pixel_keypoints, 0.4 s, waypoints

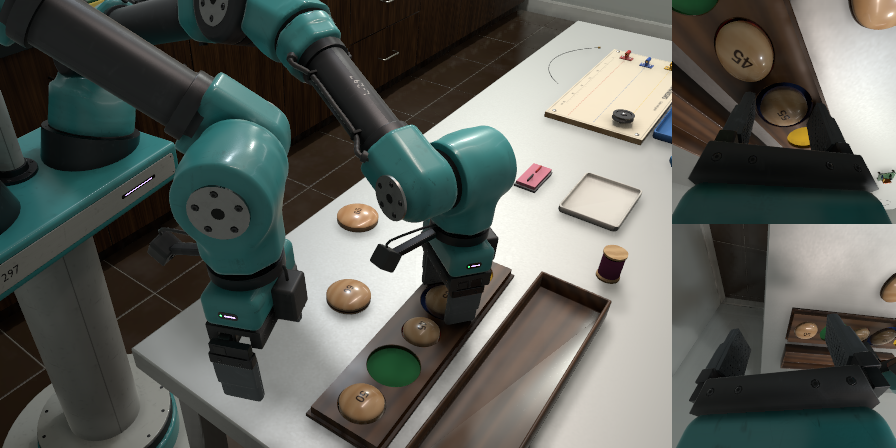R -71 120 625, 8 80 59, 29 -59 76, 94. L 144 89 813, -1 80 60, -26 -58 77, 65. Camera 590, 0 -80 -60

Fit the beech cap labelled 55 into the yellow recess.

R408539500405746499448620500 L622493502
